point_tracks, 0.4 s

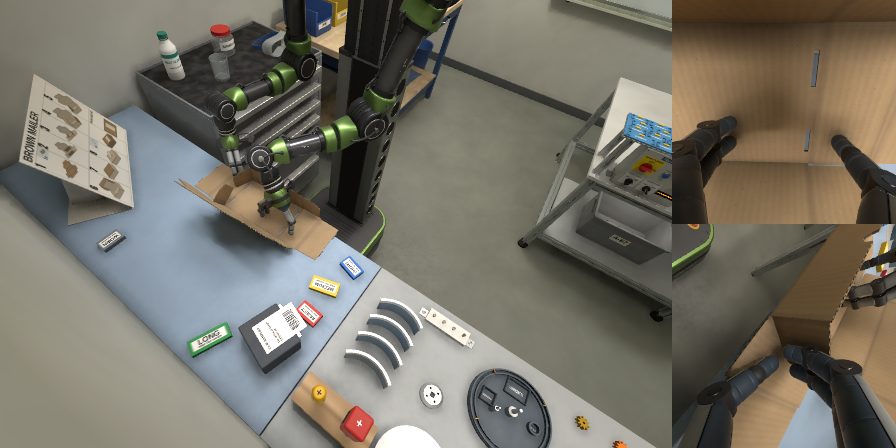R -350 -177 1104, 17 95 26, 28 20 -94, 7, tips 0 -14 145, 12 7 145, -12 13 147. L -194 -9 1016, -14 62 77, 79 54 -29, 100, tips 0 60 146, 12 -57 146, -12 -58 147. Base. Camera 1711, 7 -57 -82
0: (229.0, 139.7, 1.073)
1: (237.9, 173.5, 1.117)
2: (237.8, 173.9, 1.091)
3: (0.000, -0.014, 0.145)
4: (0.012, 0.007, 0.145)
5: (-0.012, 0.013, 0.147)
10: (276.3, 195.2, 0.923)
11: (290.0, 230.2, 0.998)
12: (263.4, 210.6, 1.033)
13: (0.000, 0.060, 0.146)
14: (0.012, -0.057, 0.146)
15: (-0.012, -0.058, 0.147)
base: (0.000, 0.000, 0.000)

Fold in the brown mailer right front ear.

0: (224.7, 151.0, 1.042)
1: (242.6, 181.9, 1.099)
2: (245.5, 181.5, 1.073)
3: (0.000, -0.014, 0.146)
4: (0.012, 0.015, 0.148)
10: (277.4, 197.4, 0.932)
11: (289.0, 230.5, 1.010)
12: (266.1, 213.3, 1.040)
13: (0.000, 0.050, 0.147)
14: (0.012, -0.050, 0.149)
15: (-0.012, -0.059, 0.146)
